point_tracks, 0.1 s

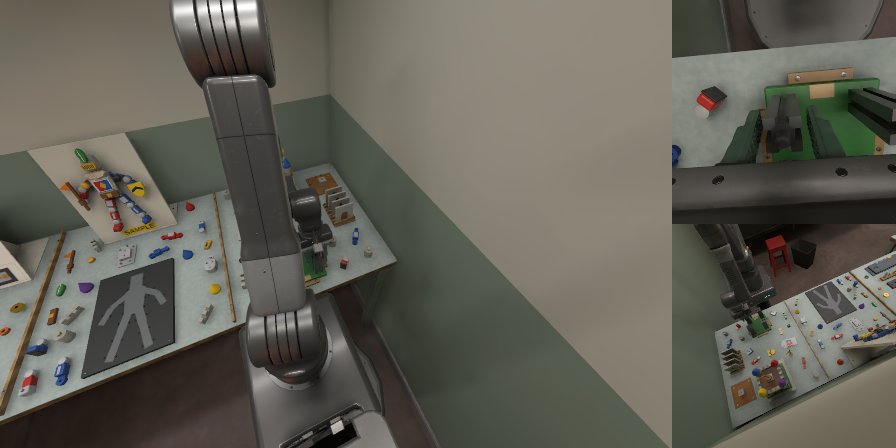R -61 116 767, 7 75 66, -92 31 -25, 42. Base. Camera 744, 0 -63 -77
0: (310.7, 232.1, 0.687)
1: (324.9, 256.0, 0.774)
2: (306.5, 262.8, 0.759)
base: (0.000, 0.000, 0.000)

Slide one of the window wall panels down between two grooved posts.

0: (310.6, 231.1, 0.684)
1: (324.9, 255.2, 0.771)
2: (306.4, 262.0, 0.756)
